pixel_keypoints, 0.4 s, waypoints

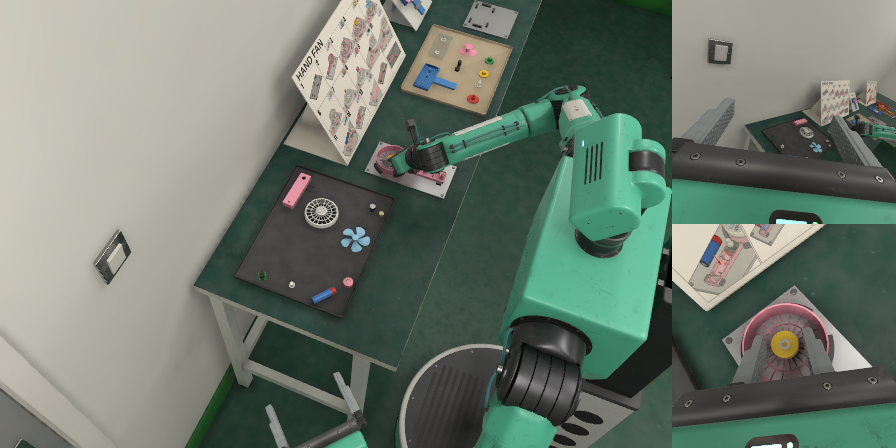R 164 -192 1902, -42 -8 90, 80 -50 33, 42. L -49 281 1068, -41 -73 55, 90 -41 13, 110. Base. Camera 1526, 1 -54 -84

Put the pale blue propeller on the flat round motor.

R577393482546401483563386483 L499855500505730500433783500 B500500500
